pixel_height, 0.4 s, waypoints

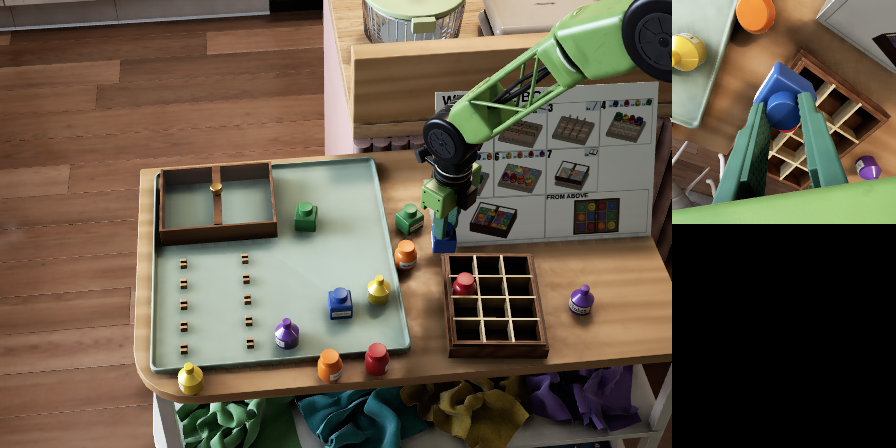R 196 1311 1236, -1 100 0, 66 0 75, 25. Base. Camera 1436, 0 72 69, 100 0 0

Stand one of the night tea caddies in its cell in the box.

R465237112500503499475 B500500500
